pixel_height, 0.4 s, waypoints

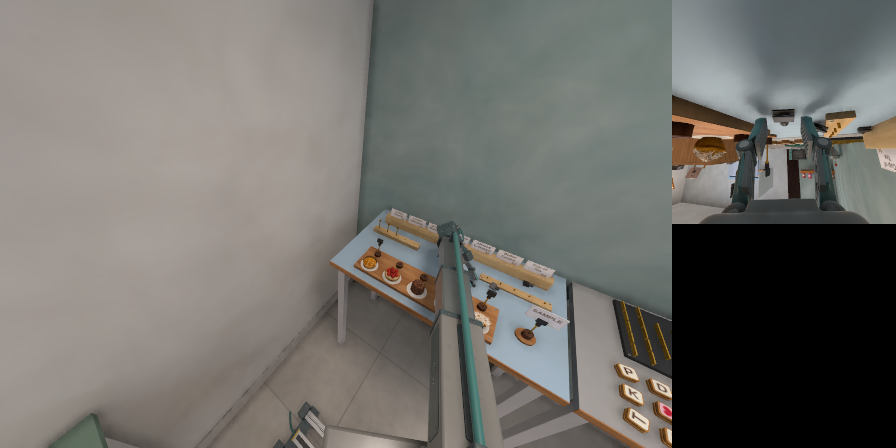R 567 769 593, 42 71 -57, 81 0 59, 42. Base. Camera 794, 0 62 78, 100 0 0

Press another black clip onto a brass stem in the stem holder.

R469280020500499500460 B500500500
